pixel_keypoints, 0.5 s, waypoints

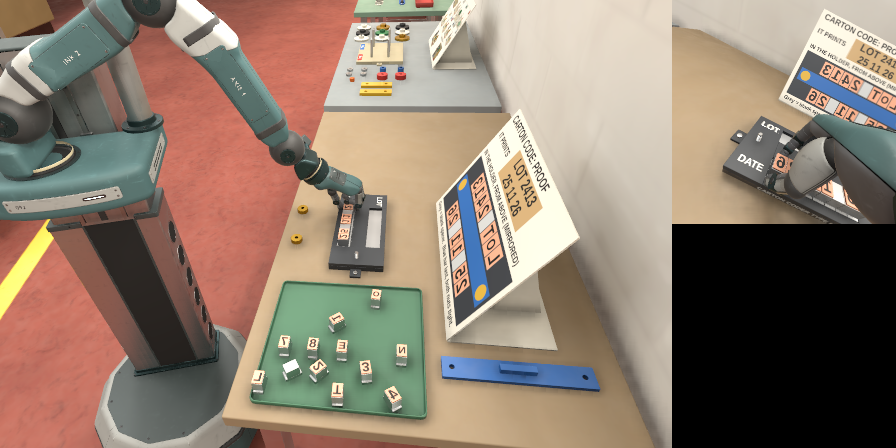R 31 -47 1057, 11 56 82, 98 10 -20, 15, tips 16 26 125, 15 68 125, 7 44 70. Base. Camera 671, -5 -77 -63

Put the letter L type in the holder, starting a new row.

R507416497504463498520466497t499497500i500502500m499500503 B500500500
